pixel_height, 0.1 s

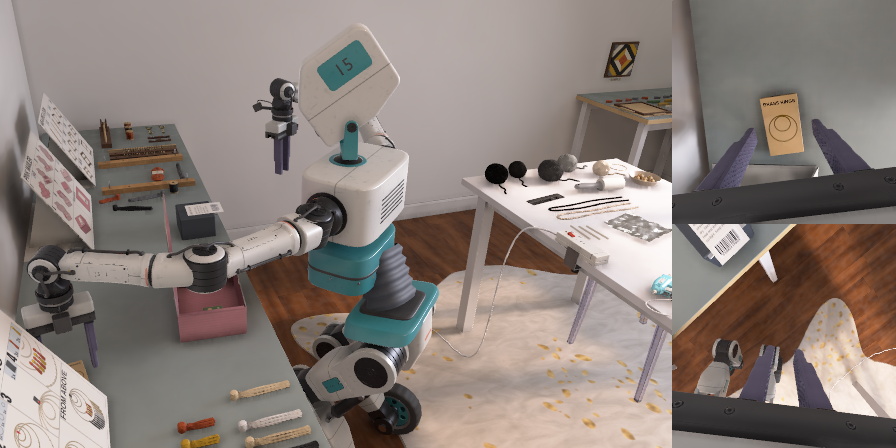R -147 705 1754, 0 100 -1, 43 1 90, 30. L -536 867 963, 1 100 -1, 85 0 53, 84. Base. Camera 907, 2 46 89, 100 -4 0

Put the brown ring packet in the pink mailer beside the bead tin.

R281167202 L072374018501500501500 B500500500
